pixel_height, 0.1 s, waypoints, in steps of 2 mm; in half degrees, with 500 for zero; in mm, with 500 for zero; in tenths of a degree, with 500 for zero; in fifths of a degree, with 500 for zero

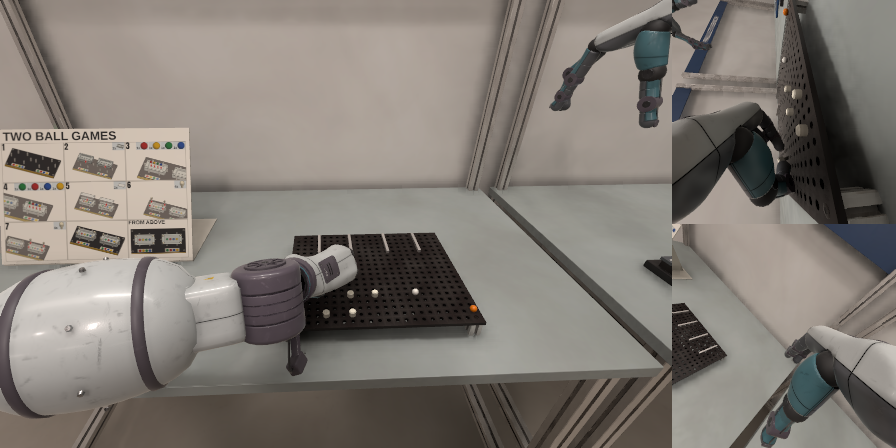R 455 108 565, 0 100 0, -39 0 92, 119, tips 21 -14 152, 30 130 154, 6 130 155. L -38 401 485, -30 60 74, -87 15 -47, 9, tips 24 -37 133, 26 -78 135, 9 -54 89. Base. Head -23 31. Camera 1246, 0 52 86, 100 0 0

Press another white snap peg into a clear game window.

R600107569500500500500t500500500 L316270422499500500499t500499500i500500500m500500503 B500500500 E501504
